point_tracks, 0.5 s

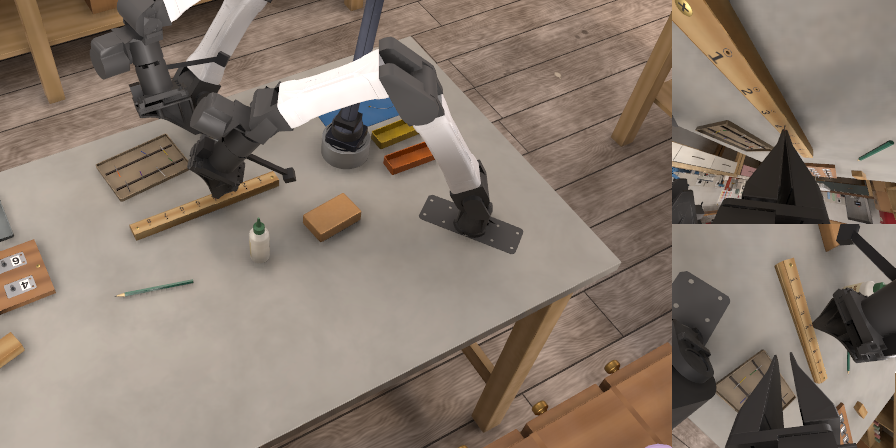R -271 -186 1478, 22 87 43, 32 35 -88, 16. L -225 -58 1468, -60 46 65, -4 80 -60, 0. Camera 1178, 6 -61 -79
0: (175.2, 66.3, 1.426)
1: (192.8, 124.0, 1.494)
2: (195.8, 128.6, 1.463)
10: (250.4, 160.6, 1.389)
11: (216.7, 197.1, 1.462)
12: (218.0, 188.8, 1.474)

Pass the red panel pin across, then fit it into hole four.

0: (175.2, 66.3, 1.426)
1: (192.7, 124.0, 1.494)
2: (195.8, 128.6, 1.462)
10: (251.1, 163.3, 1.395)
11: (216.9, 199.0, 1.467)
12: (218.2, 190.9, 1.479)
